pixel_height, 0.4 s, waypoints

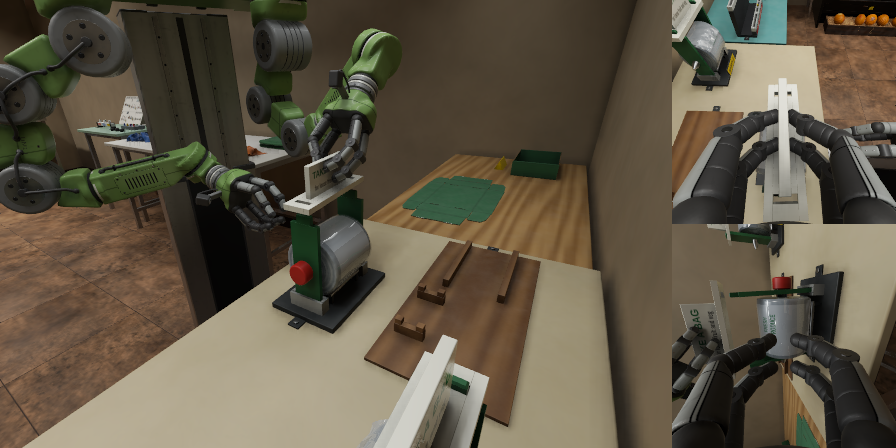R -137 262 627, 78 34 -52, -29 94 19, 14, tips 18 -15 147, 18 15 147, -18 15 147, -18 -15 147. L -20 149 559, -39 71 -59, -83 -1 55, 3, tips 19 8 146, 18 -11 146, -18 -9 145, -18 10 146. Base. Camera 400, -2 41 91, 100 4 0

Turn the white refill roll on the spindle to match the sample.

R273216136500500500501t500501500i500500501m500500500r500500500 L327170246497503499497t500471481i500541471m500538474r500463475 B500500500
